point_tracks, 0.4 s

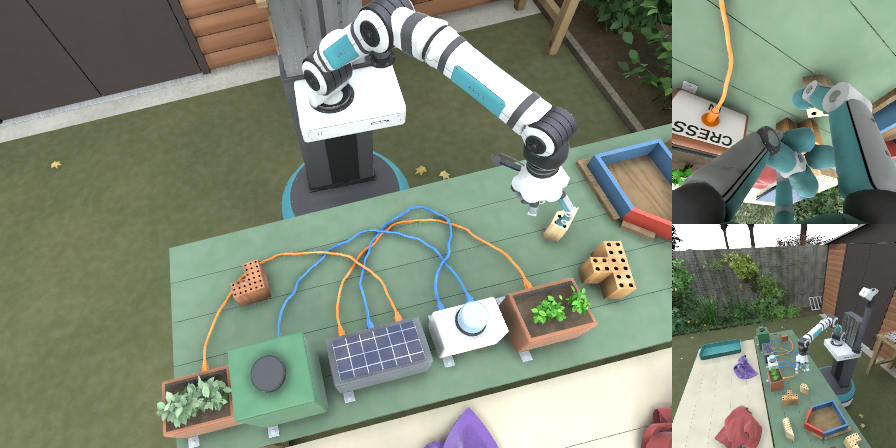R 451 -35 964, 27 52 81, 96 -6 -29, 61, tips 0 30 95, 25 -8 147, 16 22 108, -35 48 147, 16 4 113. Base. Camera 1028, -10 -47 -88
0: (539.7, 175.4, 0.867)
1: (514.2, 208.8, 0.976)
2: (553.3, 206.4, 0.953)
3: (0.000, 0.030, 0.095)
4: (0.025, -0.008, 0.147)
5: (0.016, 0.022, 0.108)
6: (-0.035, 0.048, 0.147)
7: (0.016, 0.004, 0.113)
base: (0.000, 0.000, 0.000)

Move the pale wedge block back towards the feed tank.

0: (567.1, 171.5, 0.901)
1: (539.1, 207.6, 1.004)
2: (575.0, 200.8, 0.991)
3: (0.000, 0.028, 0.100)
5: (0.016, 0.022, 0.109)
7: (0.019, 0.006, 0.107)
